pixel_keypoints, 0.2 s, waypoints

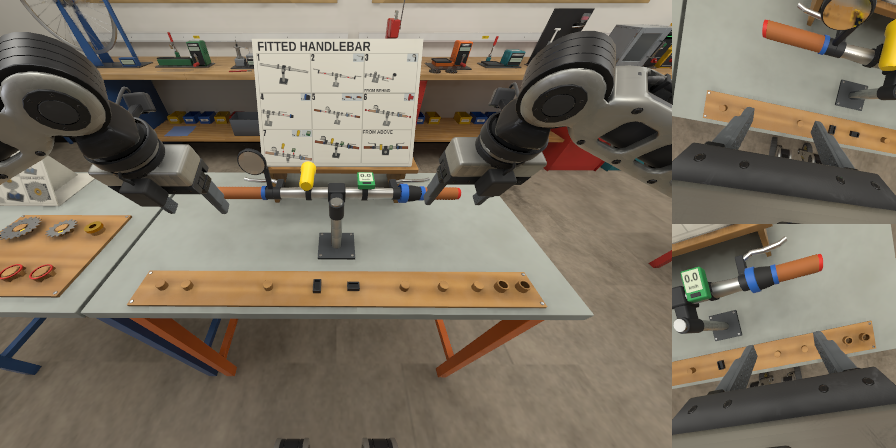R 212 -48 400, 0 40 92, 100 0 0, 80. L -239 -31 383, 1 41 91, 100 0 -1, 80. Base. Head 0 46. Camera 1344, 0 -70 -72

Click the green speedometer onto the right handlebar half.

R690399445607470459665470459 L304401500 B500500500
